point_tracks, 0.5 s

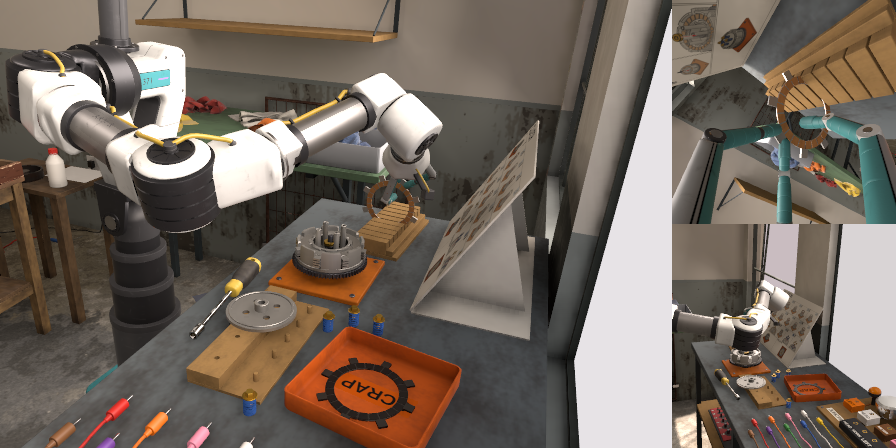R 139 -83 1104, 7 23 97, -99 -6 9, 22, tips 0 -10 200, 25 15 199, -11 7 201. Base. Camera 482, 4 -92 -40
0: (404.0, 164.2, 0.987)
1: (411.0, 184.1, 1.102)
2: (390.8, 183.0, 1.106)
3: (0.000, -0.010, 0.200)
4: (0.025, 0.015, 0.199)
5: (-0.011, 0.007, 0.201)
base: (0.000, 0.000, 0.000)

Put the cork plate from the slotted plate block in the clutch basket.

0: (405.6, 149.7, 0.976)
1: (408.8, 171.2, 1.091)
2: (395.6, 170.5, 1.094)
3: (0.000, -0.004, 0.198)
5: (-0.007, 0.001, 0.199)
